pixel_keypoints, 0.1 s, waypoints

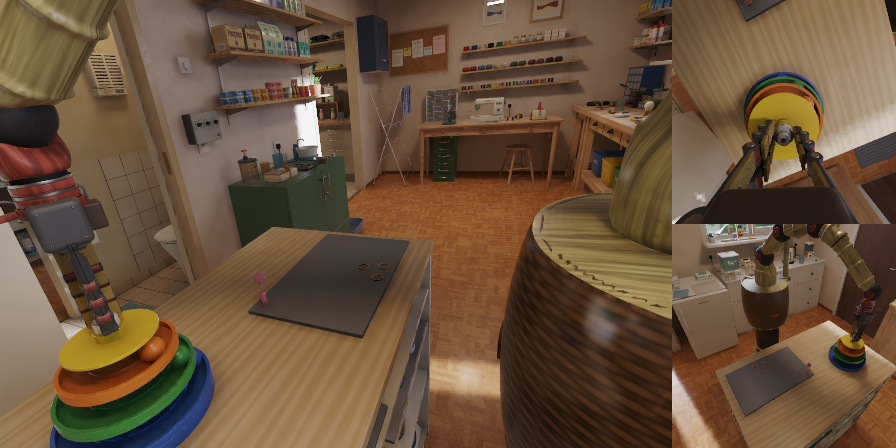R -338 132 476, 10 92 38, 68 21 -70, 30. Base. Camera 458, -10 -92 -37

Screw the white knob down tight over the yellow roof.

R232524493271624496260649490 B500500500
